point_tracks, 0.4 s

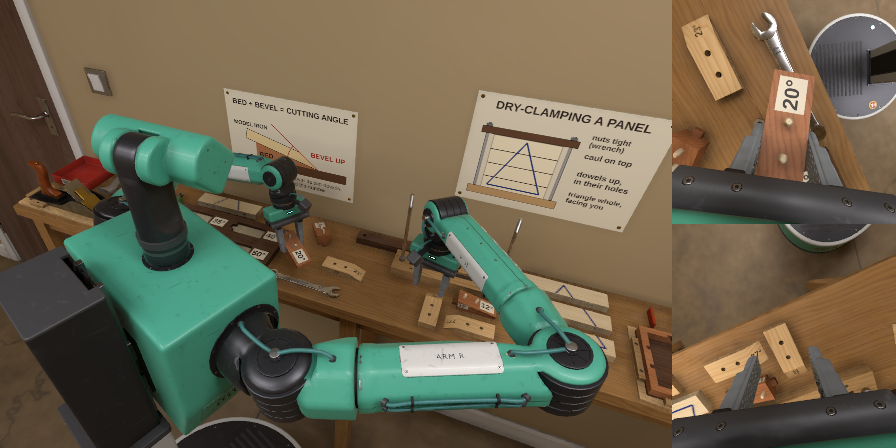R 219 145 1028, -3 79 62, -82 -37 43, 54. L -121 55 1196, 10 88 47, -84 33 -43, 43. Base. Camera 885, 2 -78 -62
0: (437.1, 246.0, 0.954)
1: (442.8, 291.3, 1.012)
2: (414.1, 277.8, 1.044)
10: (283.9, 203.6, 1.140)
11: (280.4, 247.1, 1.183)
12: (300.9, 239.1, 1.210)
base: (0.000, 0.000, 0.000)

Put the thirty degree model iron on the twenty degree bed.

0: (441.1, 255.9, 1.012)
1: (447.6, 295.8, 1.076)
2: (418.2, 287.2, 1.096)
10: (248.2, 196.8, 1.164)
11: (251.3, 239.3, 1.208)
12: (265.8, 230.3, 1.239)
